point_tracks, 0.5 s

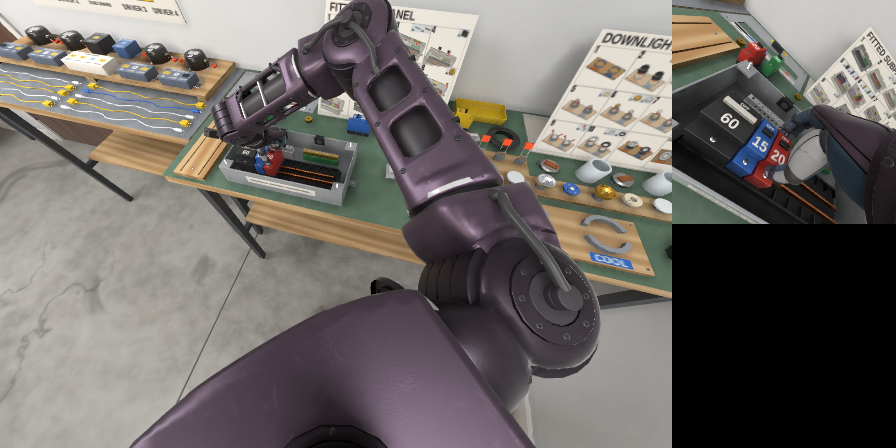R -176 -191 617, 0 47 88, 27 -85 45, 39, tips 12 13 104, 20 64 105, 6 64 105, -8 36 47, -18 35 43. Base. Camera 1380, 0 -47 -88
0: (258.0, 114.8, 0.511)
1: (266.8, 161.5, 0.604)
2: (275.3, 146.4, 0.630)
3: (0.012, 0.013, 0.104)
4: (0.020, 0.064, 0.105)
5: (0.006, 0.064, 0.105)
6: (-0.008, 0.036, 0.047)
7: (-0.018, 0.035, 0.043)
base: (0.000, 0.000, 0.000)

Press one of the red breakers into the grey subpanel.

0: (259.5, 118.7, 0.519)
1: (269.1, 162.3, 0.615)
2: (275.3, 151.1, 0.635)
3: (0.015, 0.038, 0.099)
4: (0.019, 0.050, 0.102)
5: (0.005, 0.052, 0.102)
6: (-0.008, 0.035, 0.048)
7: (-0.018, 0.034, 0.044)
